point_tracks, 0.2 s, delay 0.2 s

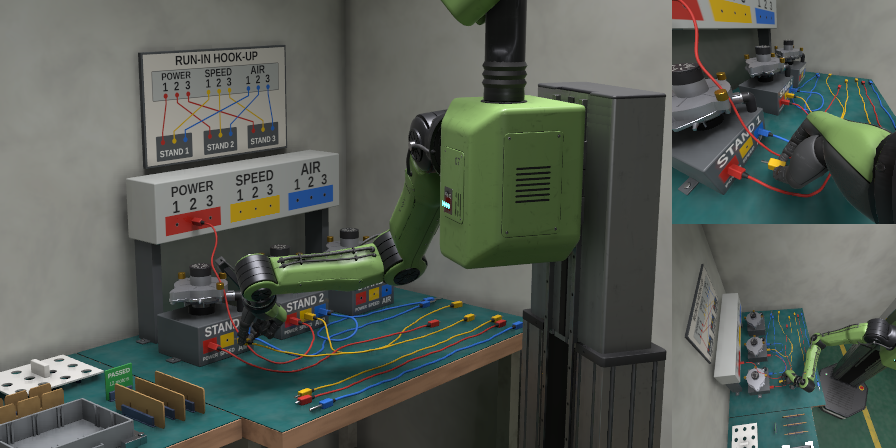R -175 227 2109, -43 78 46, 61 -12 78, 1, tips 16 36 124, 16 58 125, 7 45 63, -10 43 55. Base. Camera 733, -1 -98 -21
0: (271.0, 292.2, 2.054)
1: (243.0, 338.5, 2.101)
2: (250.1, 336.4, 2.117)
3: (0.016, 0.036, 0.124)
4: (0.016, 0.058, 0.125)
5: (0.007, 0.045, 0.063)
6: (-0.010, 0.043, 0.055)
base: (0.000, 0.000, 0.000)

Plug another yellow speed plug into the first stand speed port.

0: (262.0, 297.6, 2.094)
1: (235.4, 341.2, 2.147)
2: (242.7, 339.3, 2.162)
3: (0.019, 0.063, 0.112)
4: (0.021, 0.032, 0.112)
6: (-0.010, 0.043, 0.056)
